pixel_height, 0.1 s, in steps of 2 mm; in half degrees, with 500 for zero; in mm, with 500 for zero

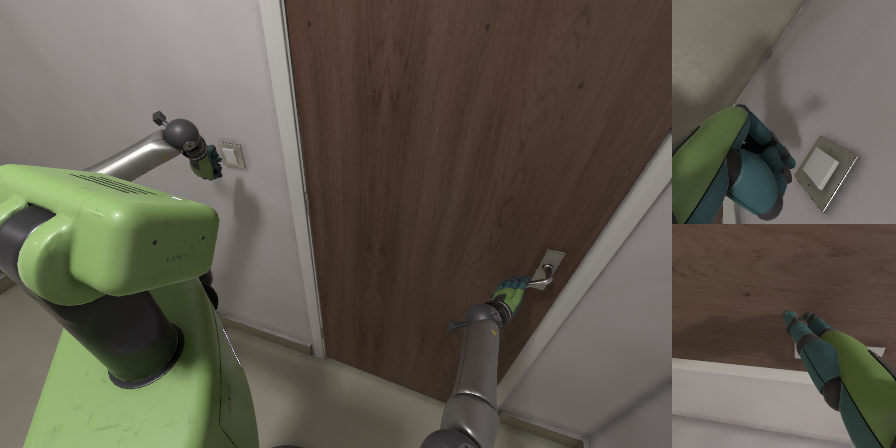R 468 742 485, 77 63 -8, 22 -14 97, 30, tips 56 104 75, 27 146 94, 4 151 104, -18 143 99, -40 123 84. L -375 451 863, 33 37 87, 54 -83 14, 0, tips 21 -44 80, 17 -48 125, 6 -44 74, -10 -40 66, -22 -39 60. Camera 1670, -2 64 77, 100 4 0

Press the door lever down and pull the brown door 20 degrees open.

R519326464493514502497t500500500i500493509m502500501r500499501l500499501 L218159610500500500500t500499501i500500500m500500500r500500500l500500500
